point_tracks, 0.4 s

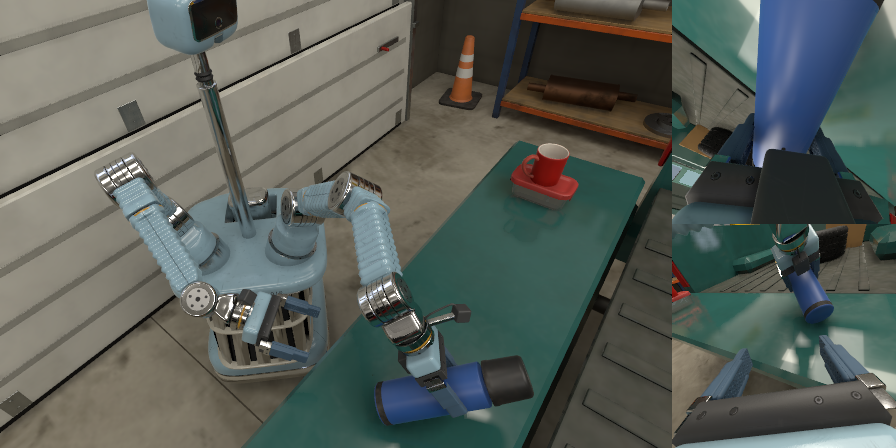R -56 220 833, 95 30 5, -18 68 -71, 94. L 209 291 728, 58 76 29, 16 -46 88, 73. Camera 815, -6 -73 -68
0: (250.1, 314.5, 0.828)
1: (313.3, 308.6, 0.874)
2: (300.3, 357.6, 0.793)
10: (417.9, 341.8, 0.693)
11: (450.8, 367.7, 0.769)
12: (455.7, 410.4, 0.687)

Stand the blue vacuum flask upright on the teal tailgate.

0: (250.1, 314.5, 0.828)
1: (313.4, 308.7, 0.874)
2: (300.3, 357.7, 0.793)
10: (414.0, 329.7, 0.699)
11: (463.8, 351.6, 0.753)
12: (466.1, 389.3, 0.682)
